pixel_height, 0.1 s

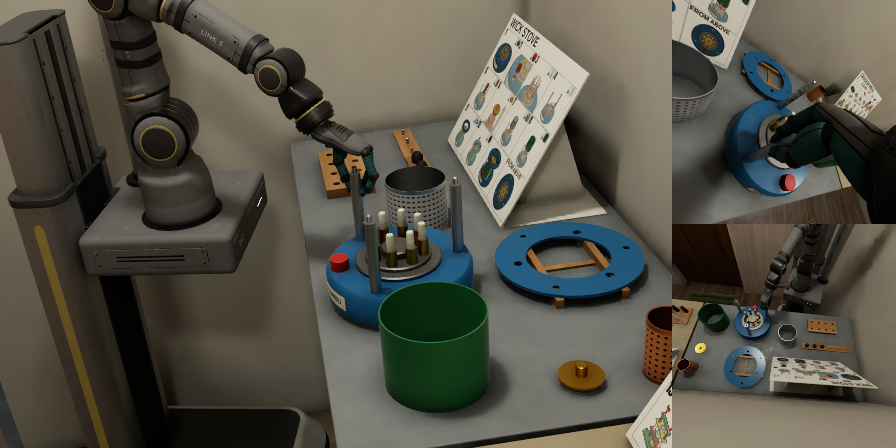R -29 582 1237, 0 100 0, 89 0 -46, 7, tips 14 30 104, 21 45 104, 6 54 105. Base. Camera 734, -5 46 89, 99 10 0

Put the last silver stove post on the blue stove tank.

R355186152500548500493t500515495i498494497m499488495 B500500500
